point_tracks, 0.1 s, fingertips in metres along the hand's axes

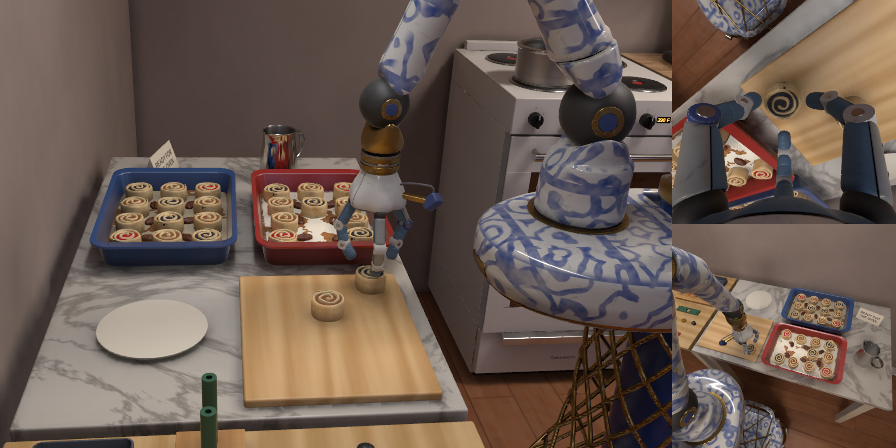R 59 52 1245, -5 91 41, -82 20 -53, 58, tips 0 -37 147, 32 18 147, -32 19 147. Base. Camera 631, 5 -91 -41
0: (377.1, 185.6, 1.196)
1: (391.1, 250.3, 1.266)
2: (352.0, 261.1, 1.225)
3 thumb: (0.000, -0.037, 0.147)
4 index: (0.032, 0.018, 0.147)
5 middle: (-0.032, 0.019, 0.147)
base: (0.000, 0.000, 0.000)

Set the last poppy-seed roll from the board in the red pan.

0: (376.8, 198.1, 1.205)
1: (391.6, 261.4, 1.277)
2: (350.7, 273.1, 1.233)
3 thumb: (0.000, -0.039, 0.147)
4 index: (0.034, 0.020, 0.147)
5 middle: (-0.034, 0.020, 0.147)
